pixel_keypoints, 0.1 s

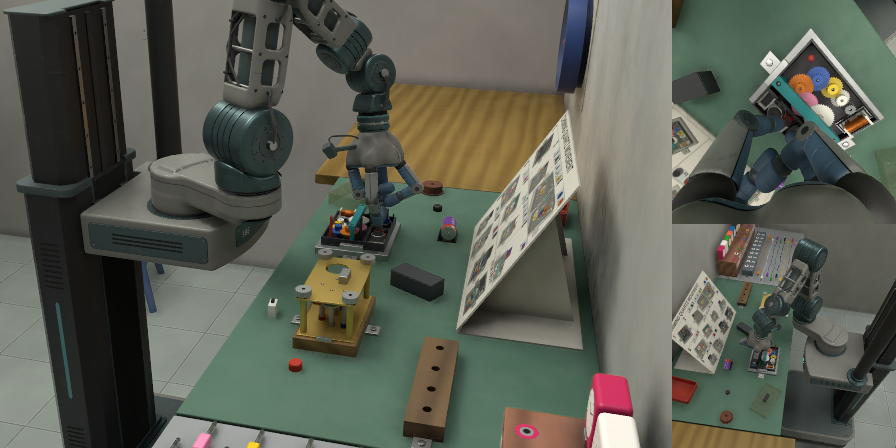R 80 -16 1433, 7 97 22, 25 -23 94, 11, tips 0 -14 158, -23 0 98, 0 16 157, -21 0 124. Base. Camera 617, 2 -92 -40

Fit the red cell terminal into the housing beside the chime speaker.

R543384487541481494544473498t500500500i500500500m500500500r500500500
